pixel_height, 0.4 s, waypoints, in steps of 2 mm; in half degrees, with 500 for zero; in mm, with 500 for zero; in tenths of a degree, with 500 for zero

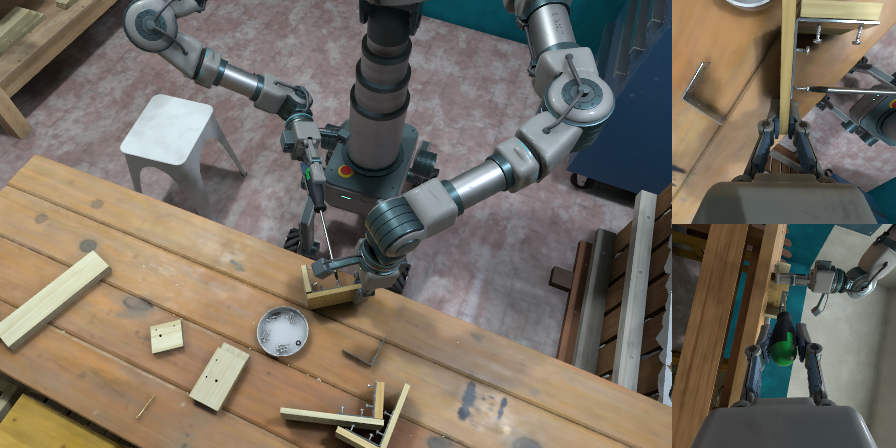R -26 776 559, 24 2 -97, 26 -96 5, 30. L 58 796 336, -17 98 -4, -22 0 98, 8. Base. Camera 1574, 2 86 51, 100 -2 0

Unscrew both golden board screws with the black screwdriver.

R314181401524501401470 L359290389500501500492 B500499500
